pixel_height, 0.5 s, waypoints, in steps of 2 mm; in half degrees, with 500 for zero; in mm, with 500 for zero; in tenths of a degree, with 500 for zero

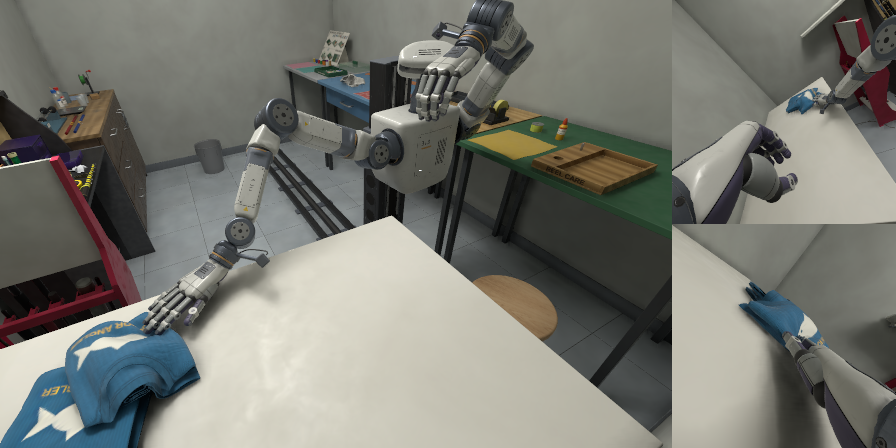R -344 594 468, -26 91 -34, -51 -42 -75, 30, tips 57 104 74, 27 143 97, 4 154 102, -18 145 98, -40 123 85. L 193 218 699, -18 97 -17, 74 25 63, 22, tips 15 -28 124, 21 -66 125, 4 -65 125, -13 -67 121, -28 -68 109. Base. Camera 1362, -3 58 81, 100 5 0

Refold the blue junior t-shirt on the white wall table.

R208319377500499500499t494502500i500499500m500500500r500500500l500499501 L429113572500500500501t500501500i500499500m500500500r500500500l500501500 B500500500
